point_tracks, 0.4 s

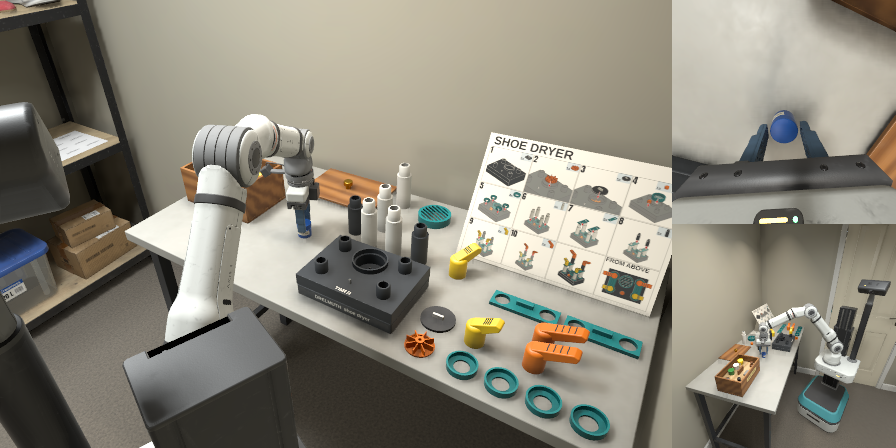R -84 -5 1301, 4 83 56, 17 -56 81, 45. Base. Camera 752, -4 -83 -55
0: (299.2, 180.9, 1.234)
1: (300.2, 228.1, 1.274)
2: (305.7, 214.4, 1.327)
base: (0.000, 0.000, 0.000)

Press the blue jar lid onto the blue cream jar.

0: (298.1, 175.4, 1.225)
1: (300.4, 220.2, 1.277)
2: (303.6, 212.2, 1.307)
